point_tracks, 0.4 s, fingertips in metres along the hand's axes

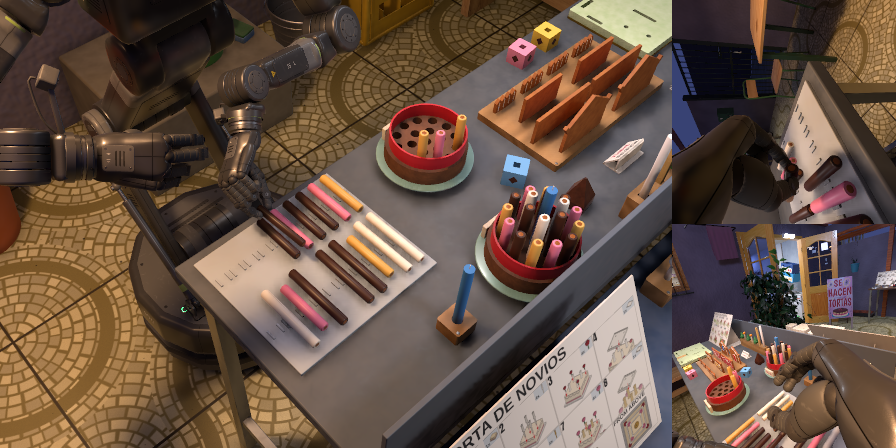R -214 -113 1072, 47 -13 87, 88 12 -45, 24, tips 15 27 124, 23 66 126, 7 66 125, -10 40 66, -21 39 60. L -135 -28 1362, 54 80 27, 63 -60 50, 2, tips 16 -34 124, 16 -58 125, 6 -44 65, -10 -41 58, -22 -41 52. Base. Camera 1932, 0 -62 -79
0: (125.3, 148.1, 0.968)
1: (173.2, 143.0, 1.082)
2: (197.5, 145.2, 1.062)
3 thumb: (0.015, 0.027, 0.124)
4 index: (0.023, 0.066, 0.126)
5 middle: (0.007, 0.066, 0.125)
6 ring: (-0.010, 0.040, 0.066)
7 little: (-0.021, 0.039, 0.060)
10: (222.0, 153.1, 1.329)
11: (264.7, 204.0, 1.367)
12: (256.3, 211.2, 1.356)
13 thumb: (0.016, -0.034, 0.124)
14 index: (0.016, -0.058, 0.125)
15 middle: (0.006, -0.044, 0.065)
16 ring: (-0.010, -0.041, 0.058)
17 little: (-0.022, -0.041, 0.052)
base: (0.000, 0.000, 0.000)

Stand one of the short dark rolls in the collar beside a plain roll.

0: (125.6, 147.9, 0.967)
1: (173.4, 143.0, 1.082)
2: (197.7, 145.2, 1.062)
5 middle: (0.007, 0.065, 0.125)
10: (272.6, 112.0, 1.273)
11: (303.1, 168.2, 1.335)
12: (298.0, 174.3, 1.322)
13 thumb: (0.016, -0.044, 0.121)
14 index: (0.018, -0.048, 0.122)
15 middle: (0.006, -0.045, 0.063)
16 ring: (-0.010, -0.041, 0.057)
17 little: (-0.021, -0.041, 0.051)
